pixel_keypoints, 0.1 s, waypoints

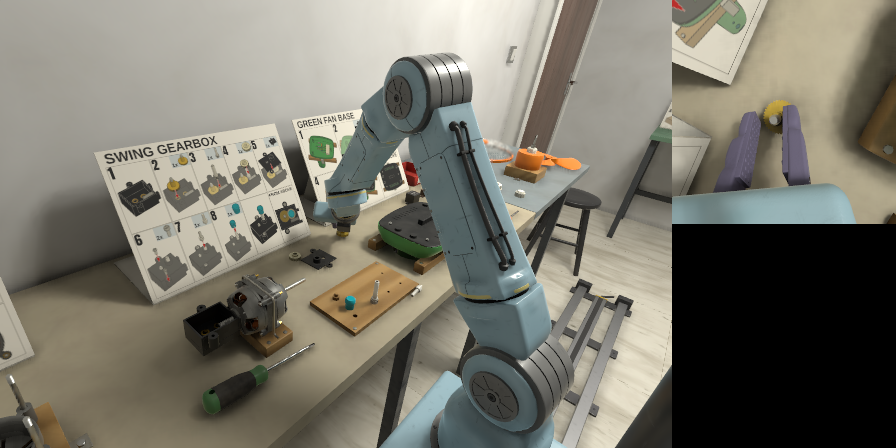R 25 3 998, 2 38 92, 99 11 -7, 22. Base. Camera 509, 7 -88 -47

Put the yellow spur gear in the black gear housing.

R509471501501499500516502500 B500500500
